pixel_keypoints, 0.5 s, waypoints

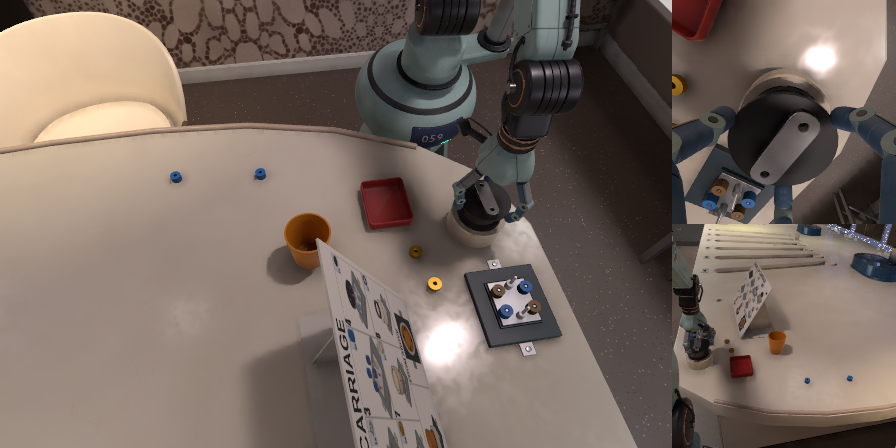R 278 -48 781, 0 54 84, 98 -18 12, 88, tips 0 -53 146, 45 25 146, -45 25 146. Base. Camera 723, 1 -54 -84

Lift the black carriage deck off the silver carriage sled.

R666409531622478529667466526t500512499i481490497m517491498
